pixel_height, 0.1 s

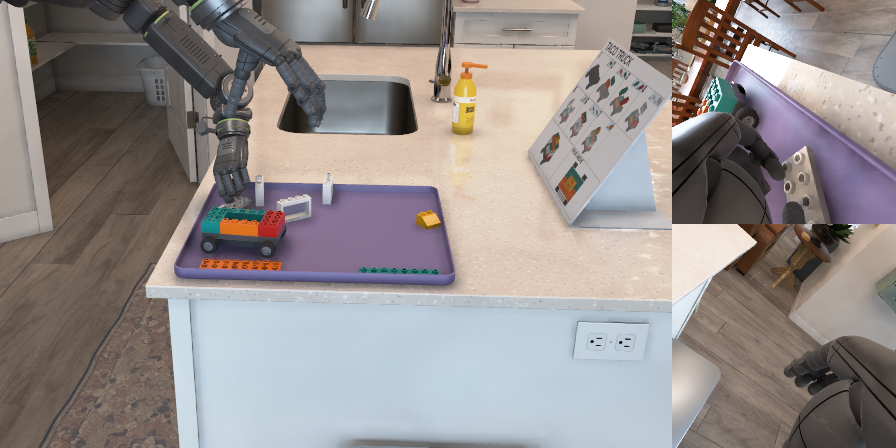R -68 249 893, 0 100 0, 99 0 -15, 81, tips 13 -10 103, 18 89 104, 3 90 105, -11 90 102, -24 88 86. L -181 570 1431, 27 96 -6, 22 0 97, 11, tips 15 -23 91, 15 -56 92, 6 -37 63, -8 -34 56, -18 -33 50. Base. Camera 588, 0 40 92, 100 -1 0

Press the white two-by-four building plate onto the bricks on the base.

R272111339 L235197023500457509500t500499499i500500500m500500500r501500500l500500500 B500500500
